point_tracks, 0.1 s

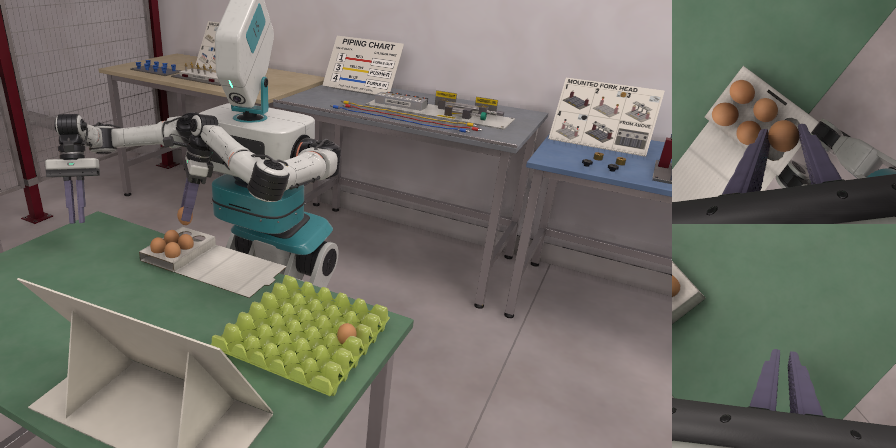R -721 -14 1590, 4 100 7, -98 6 -20, 13. L -426 -31 1619, -29 89 34, -31 -43 85, 41. Base. Camera 1613, 4 -89 -45
0: (72.7, 174.8, 1.581)
1: (82.3, 217.6, 1.593)
2: (69.8, 218.3, 1.587)
10: (193.3, 173.0, 1.578)
11: (183.8, 207.7, 1.645)
12: (185.6, 216.6, 1.593)
base: (0.000, 0.000, 0.000)

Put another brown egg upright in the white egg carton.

0: (72.8, 174.7, 1.581)
1: (82.4, 217.6, 1.593)
2: (69.9, 218.3, 1.587)
10: (191.8, 176.1, 1.590)
11: (182.1, 210.5, 1.655)
12: (183.7, 218.9, 1.607)
